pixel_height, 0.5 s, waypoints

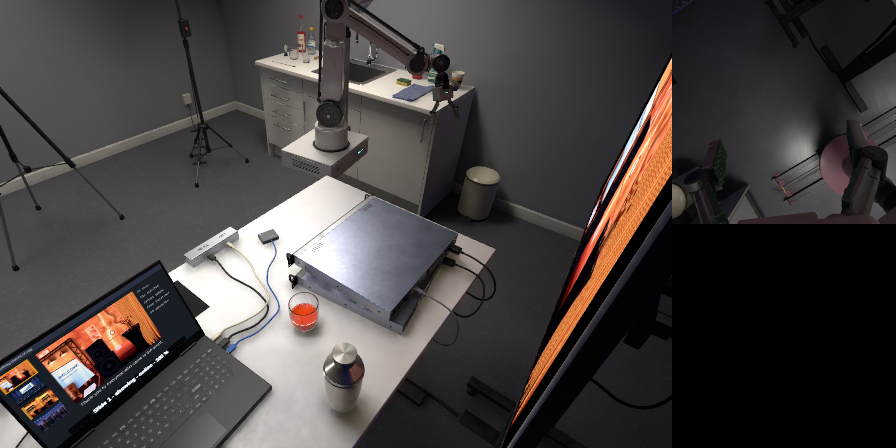R 502 712 1656, 18 93 -33, -88 0 -48, 126. Base. Camera 927, 1 62 79, 100 -1 0

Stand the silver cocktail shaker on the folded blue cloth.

R444121214499500500500 B497479427
